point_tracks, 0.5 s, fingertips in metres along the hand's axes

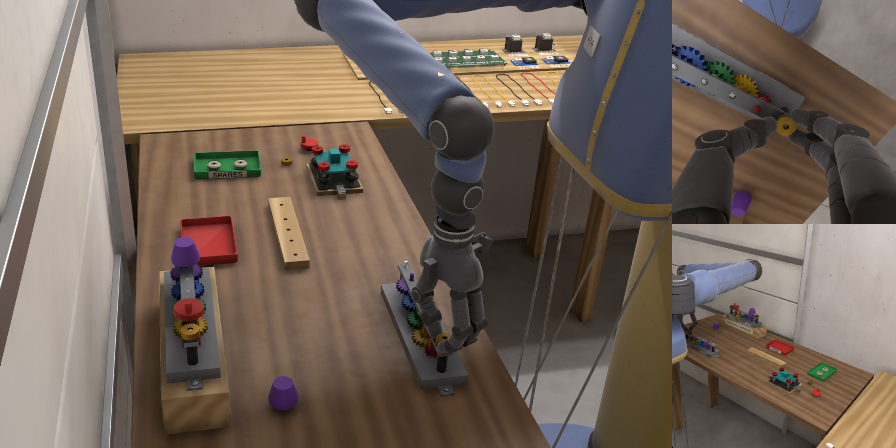R 174 176 1347, -1 87 50, 58 41 -70, 16, tips 0 -20 176, 15 18 177, -15 18 177. Base. Camera 915, 2 -87 -50
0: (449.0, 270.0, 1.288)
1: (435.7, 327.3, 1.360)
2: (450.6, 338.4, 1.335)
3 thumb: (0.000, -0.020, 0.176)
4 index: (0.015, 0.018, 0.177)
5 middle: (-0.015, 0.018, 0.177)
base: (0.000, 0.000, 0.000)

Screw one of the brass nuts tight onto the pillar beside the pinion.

0: (449.3, 269.9, 1.289)
1: (445.1, 328.8, 1.358)
2: (443.0, 336.4, 1.340)
3 thumb: (0.000, -0.011, 0.172)
4 index: (0.015, 0.009, 0.175)
5 middle: (-0.015, 0.009, 0.174)
